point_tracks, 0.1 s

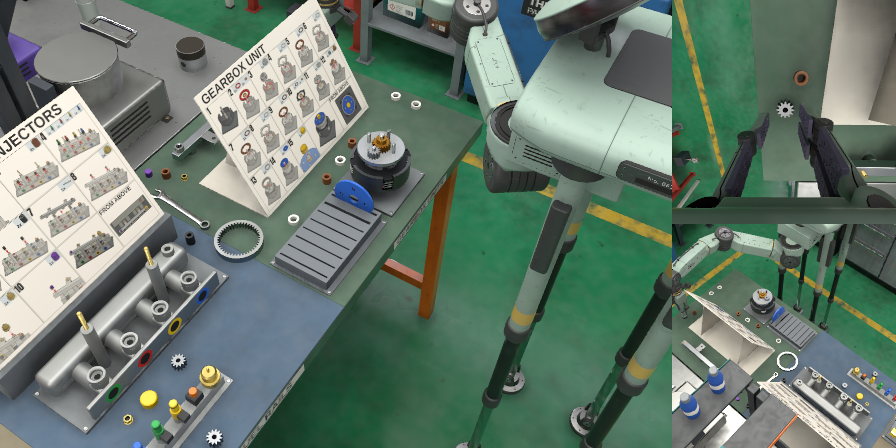R -22 -432 1774, 1 64 77, -53 65 -54, 38. Base. Camera 1143, -1 -64 -77
0: (325.0, 10.4, 1.682)
1: (332.3, 46.0, 1.789)
2: (319.9, 57.9, 1.758)
base: (0.000, 0.000, 0.000)

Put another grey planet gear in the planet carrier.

0: (325.0, 12.2, 1.686)
1: (332.4, 47.7, 1.793)
2: (319.9, 59.5, 1.762)
